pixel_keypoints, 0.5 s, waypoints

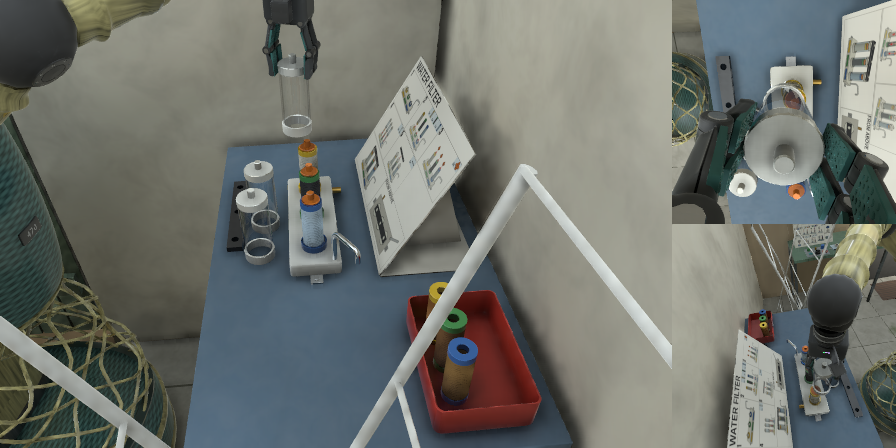R -82 -305 1009, 1 77 64, 97 15 -20, 56. Camera 721, -3 -78 -63

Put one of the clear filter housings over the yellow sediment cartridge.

R464224547455322519478306567
